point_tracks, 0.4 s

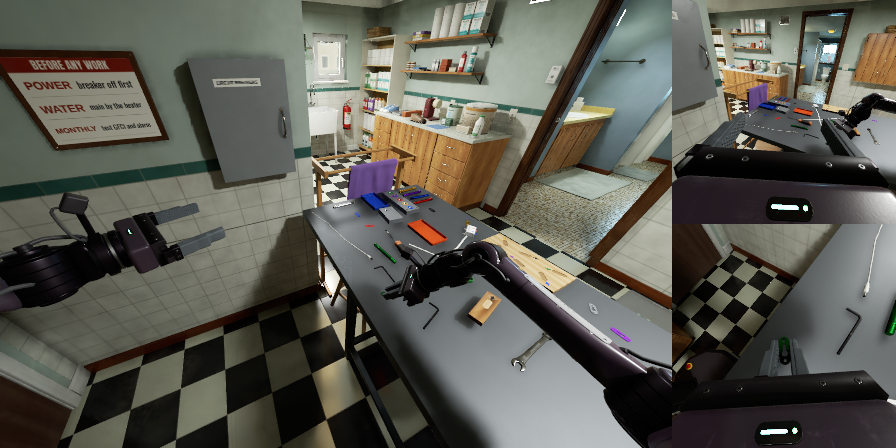R 159 207 674, -56 47 69, 45 -52 72, 15. L -260 -7 439, 67 -37 64, 74 42 -54, 110. Base. Camera 1475, 0 -81 -58
0: (420.5, 279.8, 0.592)
1: (386.2, 296.0, 0.662)
2: (389.5, 287.4, 0.687)
10: (124.6, 246.4, 0.363)
11: (217.7, 234.3, 0.404)
12: (189.8, 207.2, 0.474)
base: (0.000, 0.000, 0.000)

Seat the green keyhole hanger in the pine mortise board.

0: (443.5, 277.1, 0.554)
1: (408.6, 289.6, 0.643)
2: (411.9, 285.5, 0.655)
10: (124.6, 246.4, 0.363)
11: (217.7, 234.4, 0.405)
12: (189.8, 207.2, 0.474)
